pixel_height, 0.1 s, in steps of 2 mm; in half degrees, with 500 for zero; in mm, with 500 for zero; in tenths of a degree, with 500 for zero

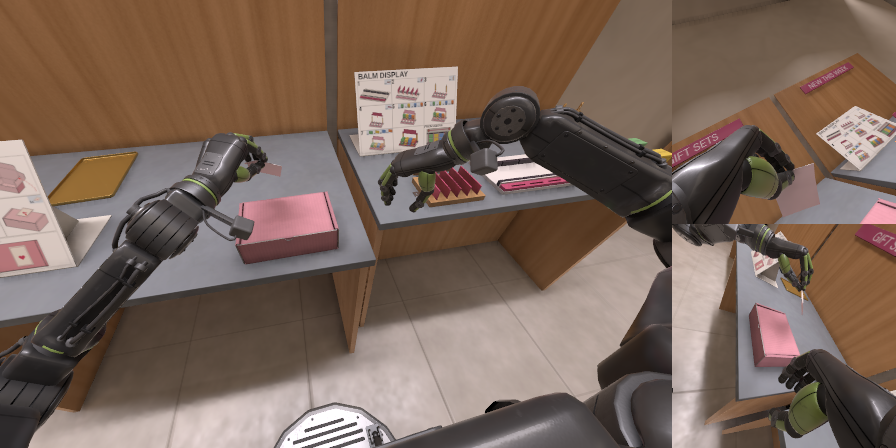R 135 324 382, -4 100 2, -91 -5 42, 36, tips 15 21 124, 21 73 125, 4 72 126, -12 72 122, -27 75 109. L -154 256 431, 24 54 81, -16 84 -51, 0, tips 16 -41 124, 21 -51 125, 4 -52 125, -12 -47 121, -27 -49 110. Base. Camera 1357, 0 71 70, 100 0 0

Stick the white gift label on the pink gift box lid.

R384196514500499499500t500501500i500500500m500499500r500499500l500500500 L273172536503500500500t502492497i499507497m500503498r500500500l500500500 B500500500
